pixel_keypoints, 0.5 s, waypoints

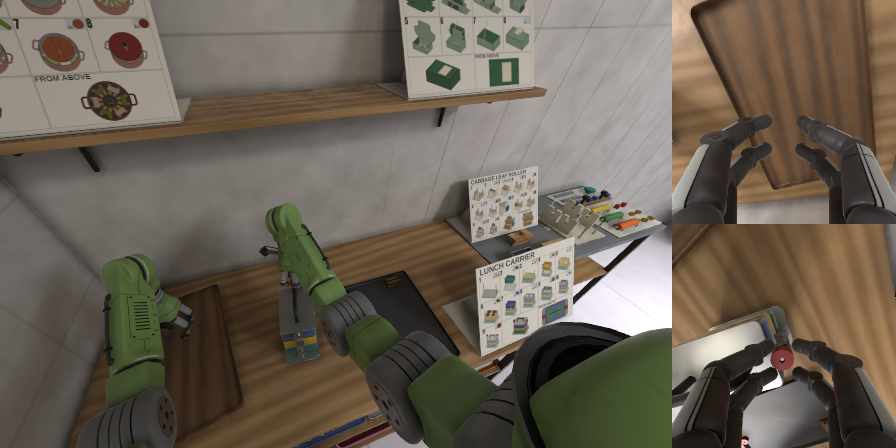R -137 182 819, 0 76 65, 10 -64 76, 19, tips 18 -17 147, 18 17 147, -18 17 147, -18 -16 146. L -455 303 712, 0 77 64, -99 11 -13, 27, tips 18 21 147, 18 -21 147, -18 -22 147, -18 22 147. Base. Camera 1691, 0 -76 -65

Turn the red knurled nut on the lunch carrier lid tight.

R452539482458582490455572478t500500500i500500500m500500500r500499501 L321622499330660499350655500t500501500i500500500m500500500r500500500 B500500500
